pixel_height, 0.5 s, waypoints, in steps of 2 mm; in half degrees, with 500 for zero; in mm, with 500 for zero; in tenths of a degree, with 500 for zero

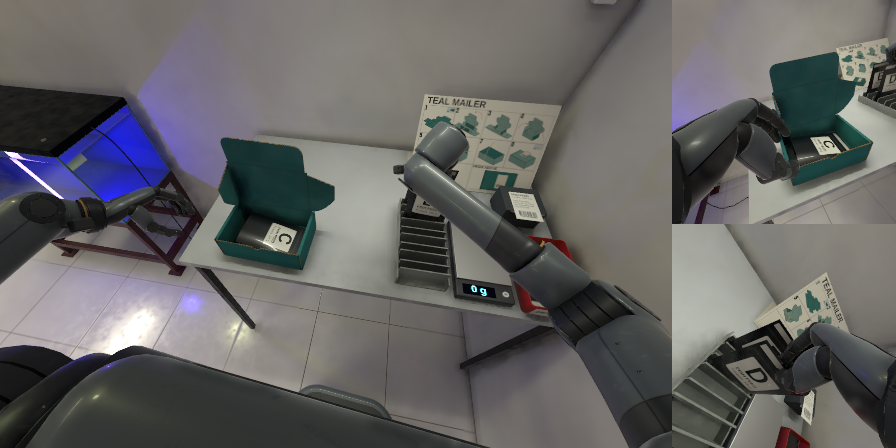R 269 486 505, 34 94 -7, 17 1 98, 0, tips 17 41 122, 24 53 124, 6 53 124, -13 51 121. L -350 460 363, 52 85 6, -18 18 -97, 40, tips 17 -19 123, 26 -75 125, 6 -75 124, -15 -75 121. Base. Camera 1463, 0 79 61, 100 0 0

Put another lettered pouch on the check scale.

R448165524500500500500t505533481i498479489m500490495r500495498 L180220502500500500499t500500500i500500500m500500500r500500500 B500500500
